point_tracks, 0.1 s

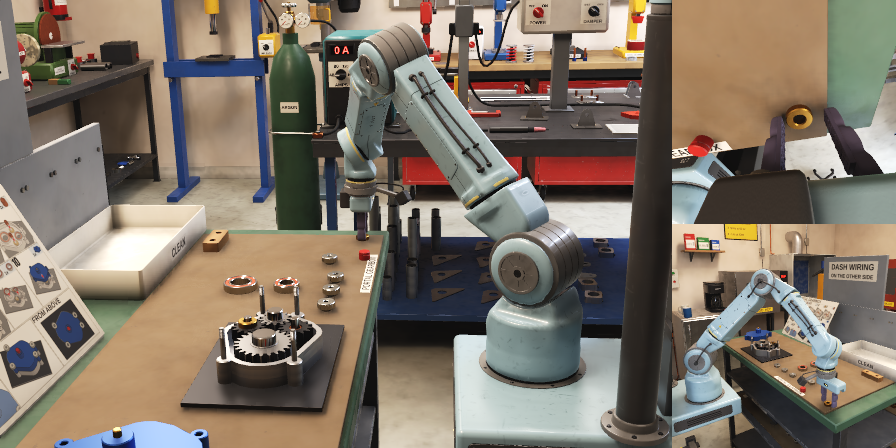R 54 19 1729, 2 95 31, 12 -31 94, 40. Base. Camera 563, -3 -95 -30
0: (359.9, 176.9, 1.692)
1: (359.4, 236.8, 1.700)
2: (362.1, 227.7, 1.757)
base: (0.000, 0.000, 0.000)

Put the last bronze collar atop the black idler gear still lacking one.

0: (360.0, 179.1, 1.695)
1: (359.5, 238.8, 1.704)
2: (362.1, 229.7, 1.761)
